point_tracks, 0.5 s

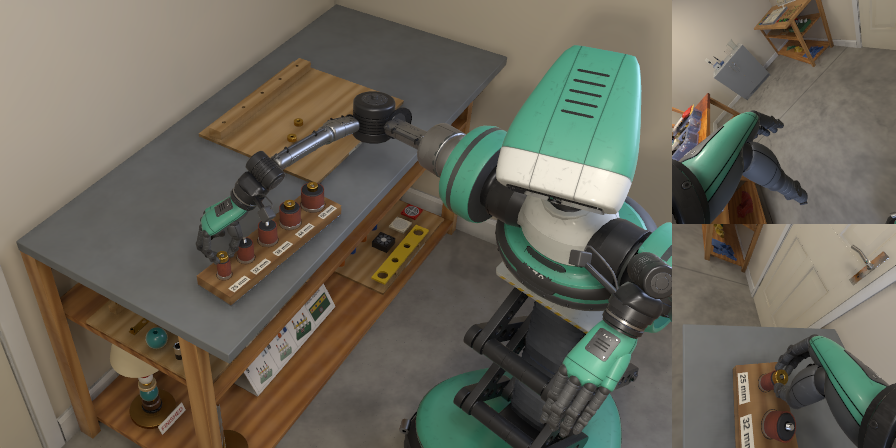R -240 65 1785, -1 74 67, -97 17 -20, 16, tips 13 31 124, 24 62 125, 6 63 125, -10 40 61, -21 40 55. L 353 256 1257, -1 74 67, 72 -46 52, 96, tips 15 12 123, 21 -106 124, 4 -106 125, -13 -107 122, -28 -104 102. Base. Camera 1337, 1 -74 -67
0: (216.8, 211.0, 1.704)
1: (230.2, 252.0, 1.788)
2: (213.3, 255.0, 1.781)
3: (0.013, 0.031, 0.124)
4: (0.024, 0.062, 0.125)
5: (0.006, 0.063, 0.125)
6: (-0.010, 0.040, 0.061)
7: (-0.021, 0.040, 0.055)
10: (588.3, 342.8, 1.177)
11: (593.6, 373.5, 1.287)
12: (548.5, 417.4, 1.227)
13: (0.015, 0.012, 0.123)
14: (0.021, -0.106, 0.124)
15: (0.004, -0.106, 0.125)
16: (-0.013, -0.107, 0.122)
17: (-0.028, -0.104, 0.102)
base: (0.000, 0.000, 0.000)

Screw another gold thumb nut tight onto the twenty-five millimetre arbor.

0: (217.0, 210.4, 1.705)
1: (226.9, 252.5, 1.786)
2: (216.9, 253.3, 1.784)
3: (0.019, 0.055, 0.115)
4: (0.022, 0.049, 0.121)
5: (0.006, 0.051, 0.120)
6: (-0.009, 0.041, 0.057)
7: (-0.021, 0.040, 0.053)
10: (588.3, 342.6, 1.177)
11: (593.6, 373.4, 1.287)
12: (548.5, 417.3, 1.227)
base: (0.000, 0.000, -0.001)
